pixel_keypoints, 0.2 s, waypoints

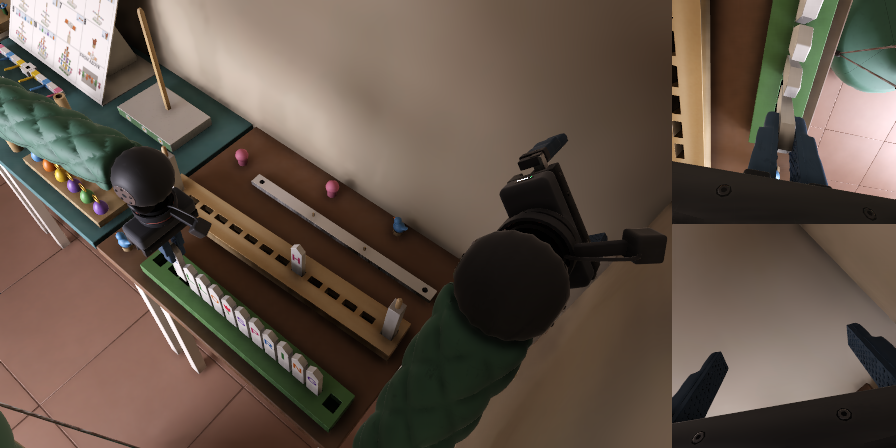R 263 -34 554, 59 -40 70, 43 89 14, 110. L -290 50 909, -4 58 82, -63 62 -47, 11. Camera 919, 5 -58 -82

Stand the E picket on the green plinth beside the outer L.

R704521499 L326489515336551516346542510
